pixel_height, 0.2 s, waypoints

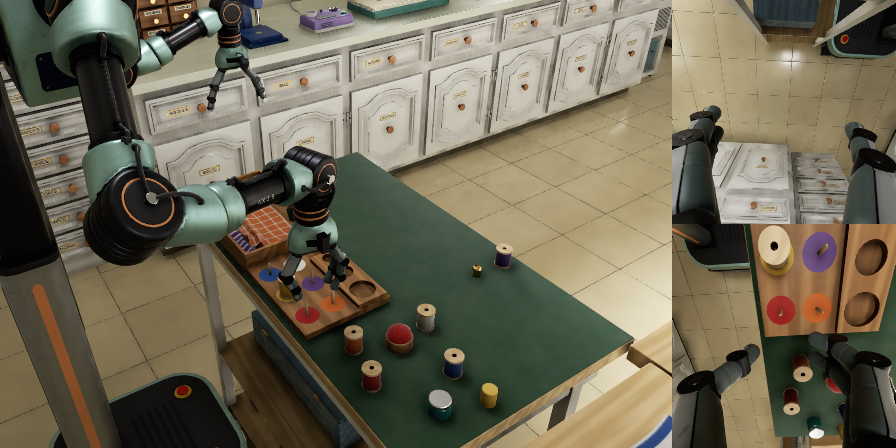R -54 722 874, 0 100 0, 84 0 54, 51, tips 0 -35 146, 12 34 147, -12 34 147. L -285 665 1605, 0 100 0, -84 0 -54, 126, tips 0 75 145, 12 -74 147, -12 -74 146. Base. Camera 827, -1 56 83, 100 2 0

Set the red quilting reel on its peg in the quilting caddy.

R323294105500500500501t500499500i500500500m500500500 L235097162t500500500i500500500m500500500 B500500500
